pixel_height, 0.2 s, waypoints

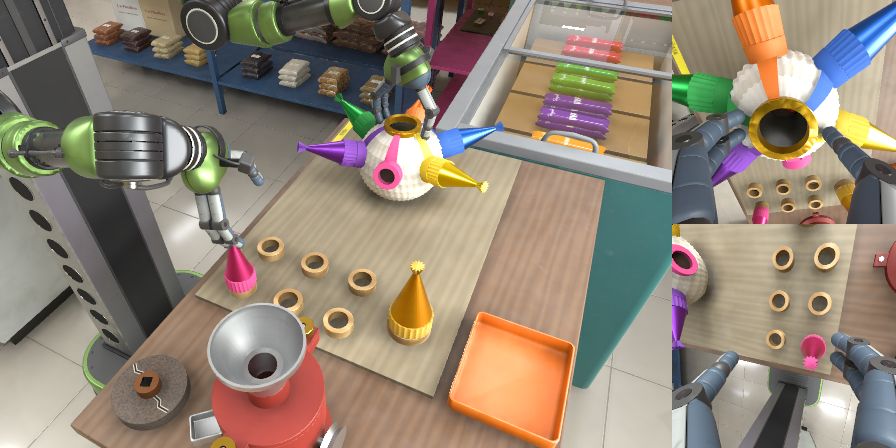R -157 505 570, 32 93 17, -25 26 -93, 102, tips 0 -60 146, 12 59 146, -12 59 147. L 119 519 830, 0 100 0, 75 0 -67, 85, tips 0 52 145, 12 -50 147, -12 -50 146. Base. Camera 688, -2 69 72, 100 3 0

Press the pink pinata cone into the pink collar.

R234216174490510522501t500500500i500500500m500500500 L402122168500500500499t500500500i500500500m500500500 B500500500
